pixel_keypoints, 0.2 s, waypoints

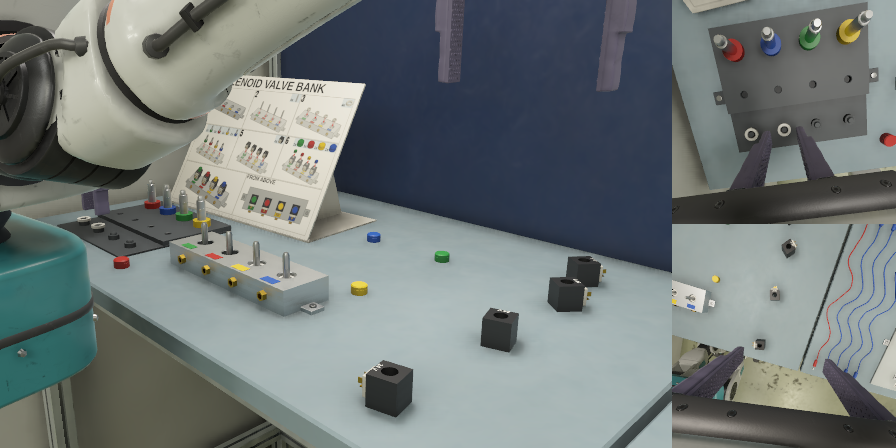R 160 -129 552, -1 96 28, 80 18 -58, 128. L -432 -34 1165, -1 96 28, 70 21 -69, 40. Base. Camera 339, 1 -96 -28

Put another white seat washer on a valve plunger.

L255377502269481502254472502 B500500499
